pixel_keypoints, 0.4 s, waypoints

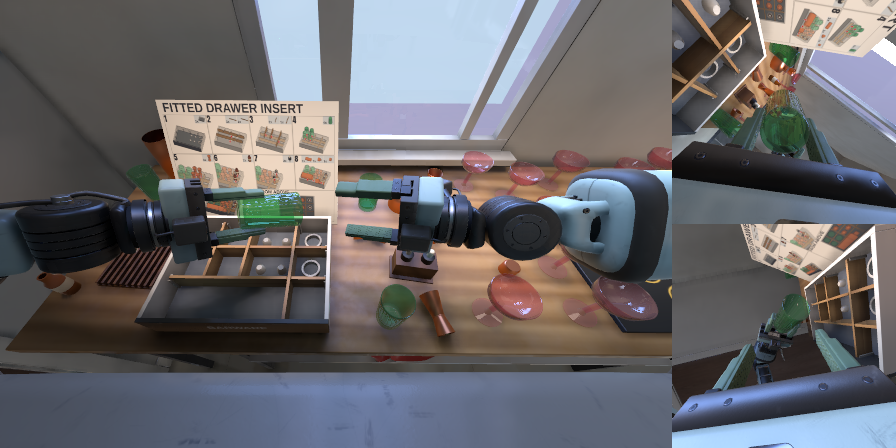R 21 -18 339, -95 -9 29, 17 61 78, 85. L -133 -19 374, 83 -15 53, 10 -91 -41, 55. Base. Head 0 52. Camera 494, 0 -62 -79

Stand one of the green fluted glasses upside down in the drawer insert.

R612489475518452485529517487 L324487493413450530413504507 B499500500
